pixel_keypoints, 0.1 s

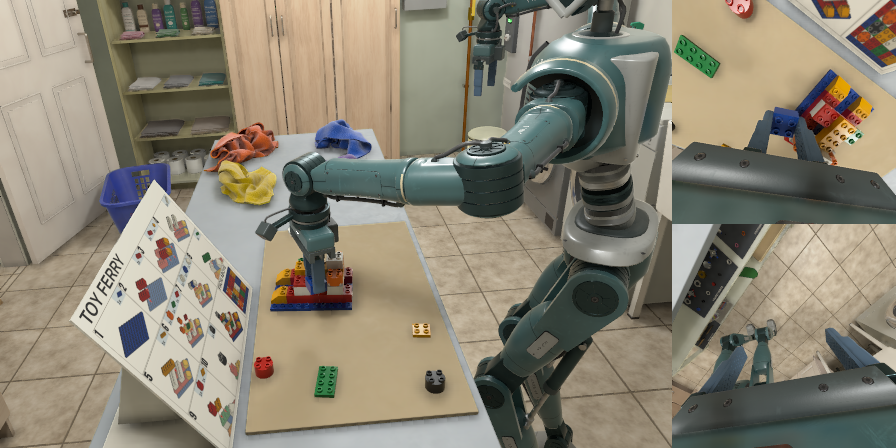R 424 -392 1531, 5 88 47, 52 -43 74, 110. L -38 102 972, 5 88 48, -36 -43 83, 31. Base. Camera 644, -5 -88 -47

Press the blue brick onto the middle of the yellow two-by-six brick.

L474469523477547518481563526 B500500500
